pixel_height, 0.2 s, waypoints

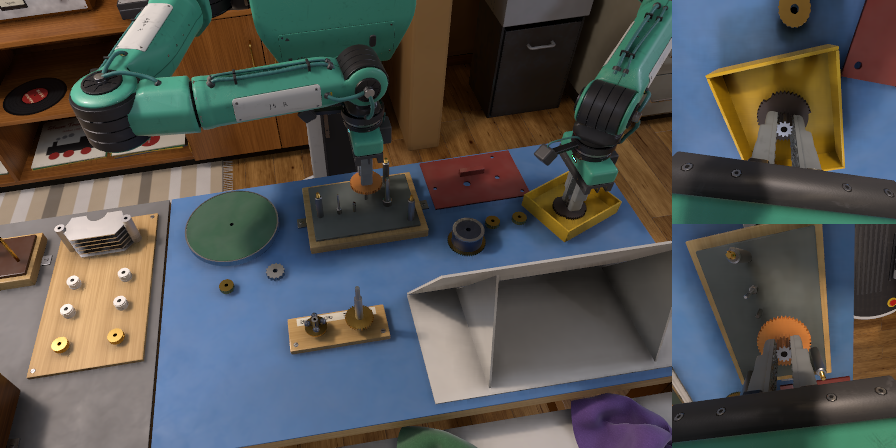R 4 692 713, 0 100 -1, -13 1 99, 15. L 380 756 685, 1 100 0, -14 0 99, 15. Base. Camera 784, -5 76 65, 100 7 0

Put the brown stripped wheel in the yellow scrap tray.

R364175085500500500486 L571200023500500501485 B500500500
